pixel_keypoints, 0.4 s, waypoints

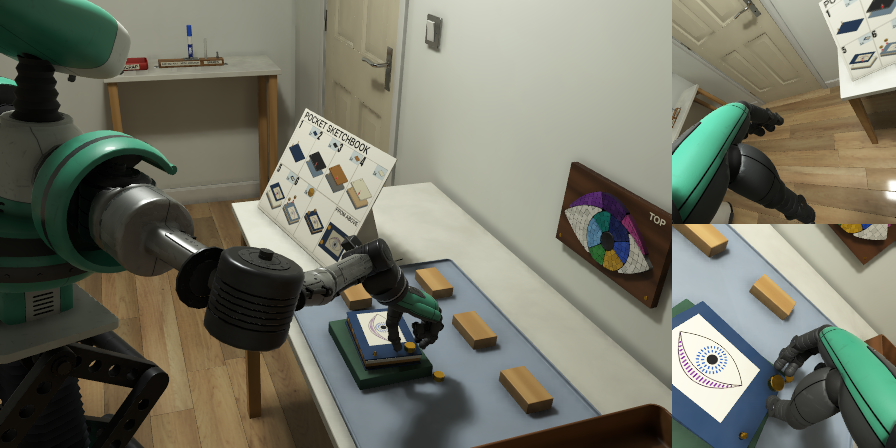R 131 209 1141, -4 89 45, 92 -14 37, 31, tips 15 24 124, 24 70 126, 6 70 125, -10 41 65, -22 39 60. L -563 -355 1507, -3 89 45, -69 31 -66, 96, tips 15 12 123, 21 -106 124, 4 -106 125, -13 -107 122, -28 -104 102. Base. Camera 771, 3 -89 -45

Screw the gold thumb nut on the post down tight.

R580589499563685492583665508t500500501i501500500m500500500r500500500l500500499 L254195500 B500500500
